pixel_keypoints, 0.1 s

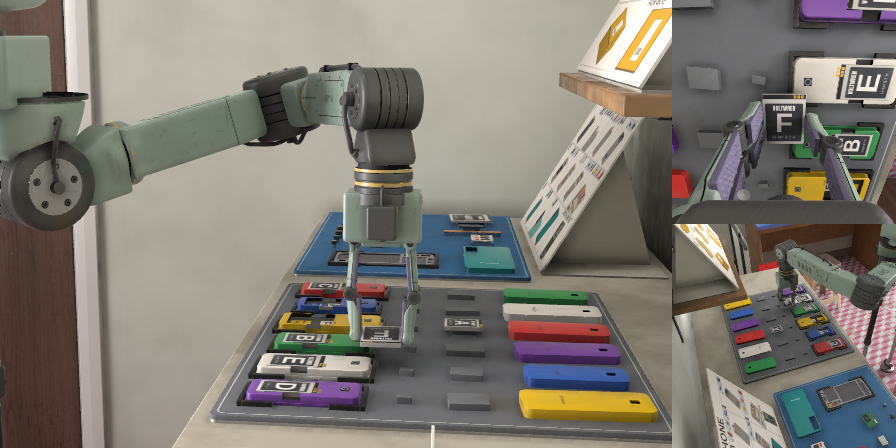R 51 109 1119, -1 99 14, -100 -2 8, 43. Base. Camera 369, 1 -98 -19

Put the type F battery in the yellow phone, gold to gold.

R526477526549630537500636518 B500500500
